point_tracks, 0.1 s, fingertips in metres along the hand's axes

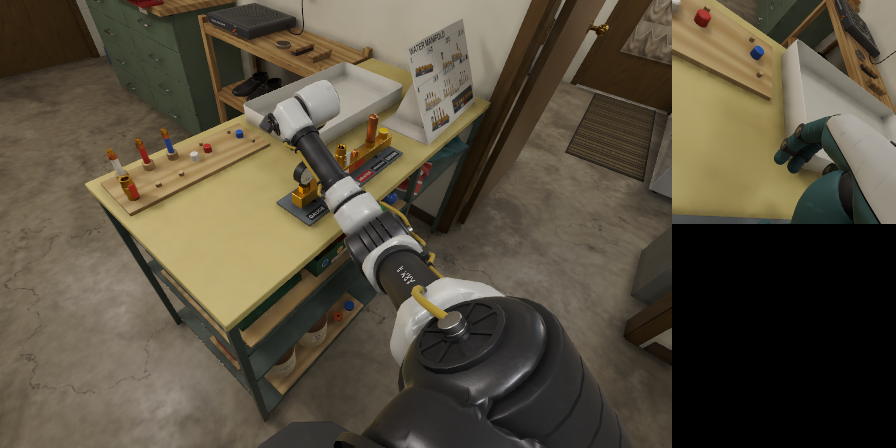R -92 -183 844, 1 60 80, -44 -71 54, 51, tips 15 14 124, 24 80 125, 6 80 125, -10 40 66, -22 39 59. Base. Head -50 44. Camera 605, 6 -68 -73
0: (293.9, 110.4, 0.749)
1: (304.4, 160.0, 0.825)
2: (293.8, 143.3, 0.864)
3 thumb: (0.015, 0.014, 0.124)
4 index: (0.024, 0.080, 0.125)
5 middle: (0.006, 0.080, 0.125)
6 ring: (-0.010, 0.040, 0.066)
7 little: (-0.022, 0.039, 0.059)
base: (0.000, 0.000, 0.000)
head: (-0.873, 0.767)

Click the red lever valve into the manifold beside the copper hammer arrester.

0: (294.0, 110.3, 0.749)
1: (304.5, 159.9, 0.825)
2: (293.8, 143.3, 0.864)
3 thumb: (0.015, 0.013, 0.124)
base: (0.001, 0.000, 0.003)
head: (-0.872, 0.767)
